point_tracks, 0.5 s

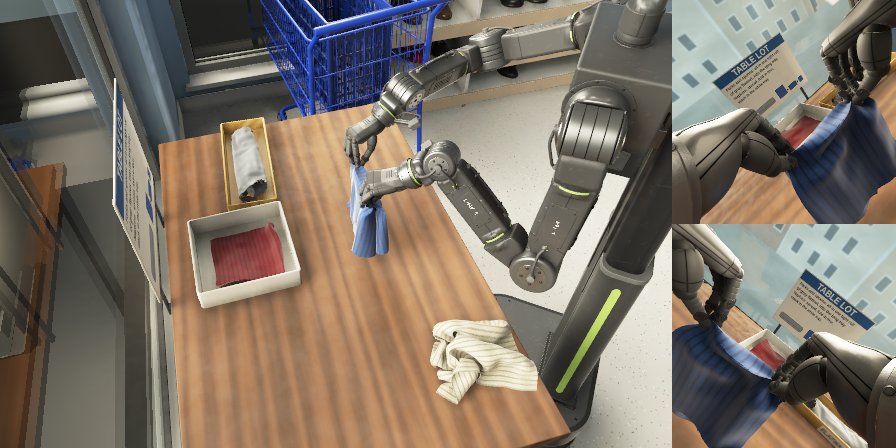R 50 -146 1325, -17 82 54, -89 11 -45, 0, tips 15 27 104, 18 37 104, 6 38 105, -10 38 102, -23 40 92. L 78 -61 1245, -24 54 81, 97 17 18, 0, tips 13 -30 105, 17 -42 105, 4 -40 105, -11 -38 102, -23 -60 92. Base. Camera 1906, -3 -67 -74
0: (365.8, 116.1, 1.260)
1: (359.3, 162.1, 1.330)
2: (352.1, 162.6, 1.321)
3: (0.015, 0.027, 0.104)
4: (0.018, 0.037, 0.104)
5: (0.006, 0.038, 0.105)
6: (-0.010, 0.038, 0.102)
7: (-0.023, 0.040, 0.092)
10: (386.6, 162.8, 1.149)
11: (373.8, 196.9, 1.247)
12: (365.4, 195.3, 1.244)
13: (0.013, -0.030, 0.105)
14: (0.017, -0.042, 0.105)
15: (0.004, -0.040, 0.105)
16: (-0.011, -0.038, 0.102)
17: (-0.023, -0.060, 0.092)
base: (0.000, 0.000, 0.000)

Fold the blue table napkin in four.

0: (366.2, 98.7, 1.228)
1: (355.6, 147.0, 1.294)
2: (348.3, 146.8, 1.284)
3: (0.015, 0.046, 0.097)
4: (0.016, 0.027, 0.099)
5: (0.005, 0.032, 0.102)
7: (-0.023, 0.041, 0.092)
10: (388.9, 146.7, 1.114)
11: (370.9, 182.6, 1.211)
12: (362.5, 180.3, 1.206)
13: (0.016, -0.054, 0.095)
14: (0.016, -0.026, 0.098)
15: (0.004, -0.034, 0.102)
17: (-0.023, -0.059, 0.092)
base: (0.000, 0.000, -0.001)
